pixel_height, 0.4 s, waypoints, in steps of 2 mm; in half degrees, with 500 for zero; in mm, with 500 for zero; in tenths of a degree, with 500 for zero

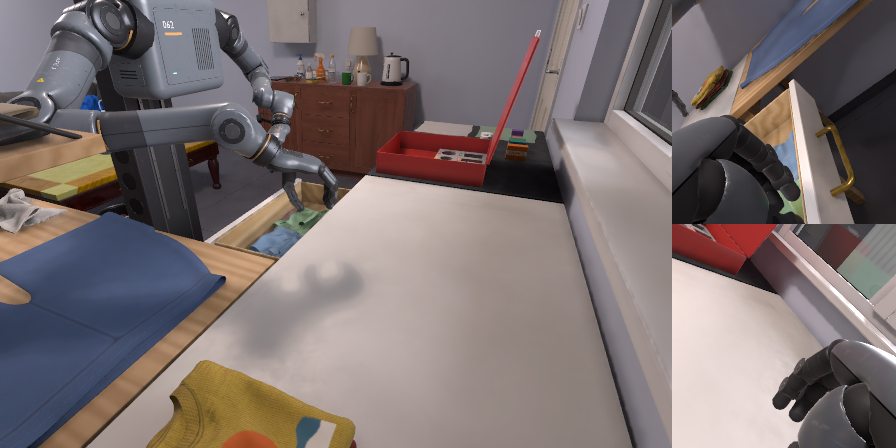R -49 320 706, 21 98 5, 96 -21 20, 42, tips 16 17 123, 26 75 125, 6 76 124, -15 76 121. L -197 392 1135, 9 98 -16, 19 14 97, 10, tips 16 -34 124, 25 -60 125, 6 -61 125, -14 -61 121. Base. Camera 1199, 0 47 88, 100 0 0

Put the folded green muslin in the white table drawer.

R308193424500522508501t501499500i500502500m500501500r500502500 L269171392493492496501t500500500i500500500m500501499r500500500
